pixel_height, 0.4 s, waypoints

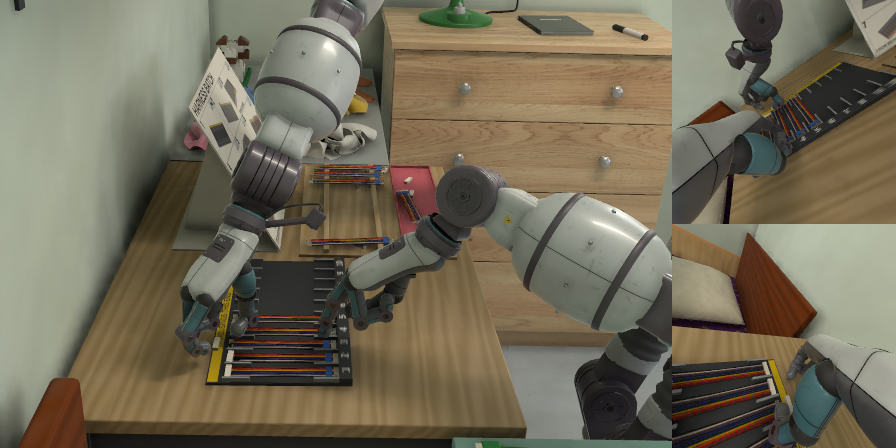R -150 680 1037, -1 100 -3, -65 -3 -76, 26, tips 24 26 133, 25 90 135, 9 54 92. L 78 659 1038, 2 100 -1, 100 -2 3, 0, tips 44 -96 117, 40 -136 150, 7 -50 81. Base. Camera 697, 1 42 91, 100 -3 0

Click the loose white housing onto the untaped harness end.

R222348017501549500501t500500501i500499500m500500500 L377334037t500500500i500500500m500500500 B500500500
